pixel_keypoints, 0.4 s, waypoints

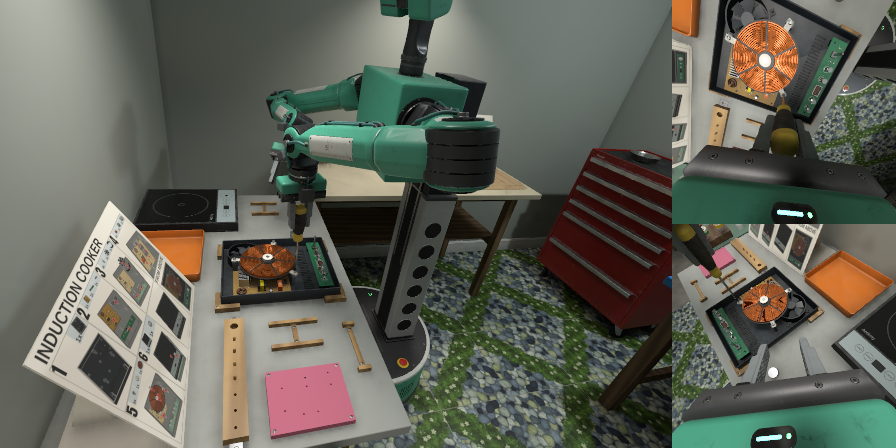R -176 -133 1106, -27 93 -24, -96 -23 16, 45. L -92 -4 880, -11 86 51, 90 -13 42, 29. Base. Camera 661, 12 -86 -50

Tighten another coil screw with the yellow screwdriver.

R455386500 L465431503465499486459495518 B501500500
